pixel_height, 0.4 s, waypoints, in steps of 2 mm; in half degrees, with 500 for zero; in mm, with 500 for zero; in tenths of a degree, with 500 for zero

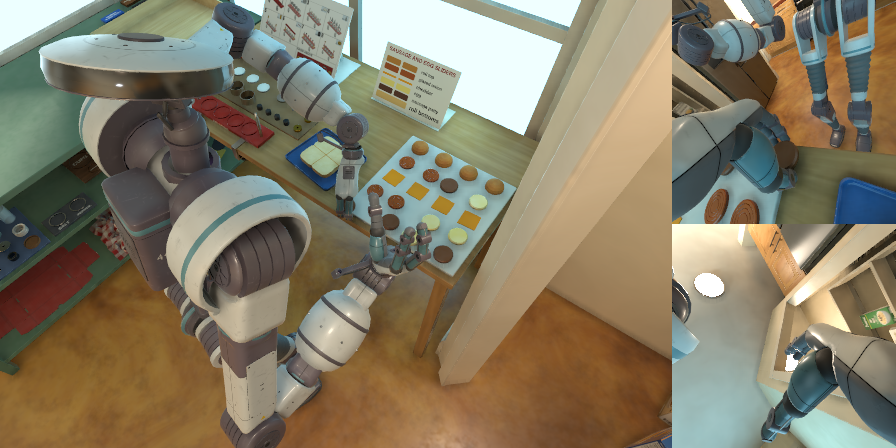R 74 689 471, -3 -91 42, 44 -38 -81, 119, tips 21 -14 152, 30 130 154, 6 130 154. L -22 1137 826, 0 100 1, 6 -1 100, 47, tips 21 -24 153, 33 -92 155, 9 -93 155. Base. Camera 1998, -4 83 55, 100 5 0

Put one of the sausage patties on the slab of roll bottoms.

R392215655500500500500t500500500i500500500m500500500 L345204432500500500495t500497500i500502500m500502500 B500500500
